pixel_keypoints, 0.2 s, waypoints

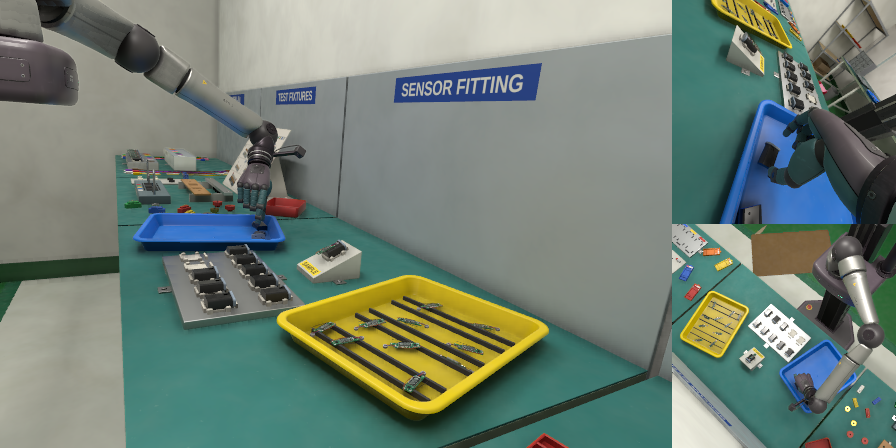R -188 -15 1045, -7 98 16, 5 16 -99, 36, tips 15 12 124, 15 82 125, 7 44 74, -10 40 66, -22 39 60. Base. Camera 1096, 7 -97 -23

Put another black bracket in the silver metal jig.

R426418500425488498422493505t500500500i500500500m500500499r500500500l500500500 B500500500
